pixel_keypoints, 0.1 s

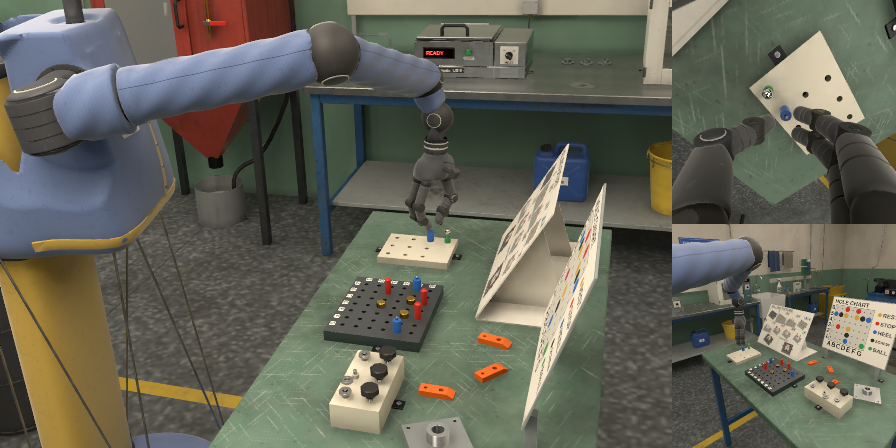R 243 -14 2075, -1 93 38, -86 19 -48, 22, tips 0 -23 177, 15 21 178, -15 21 178. Base. Camera 945, -6 -91 -42

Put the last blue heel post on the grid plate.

R597425500t500501500i500500500m500500500 B500500500
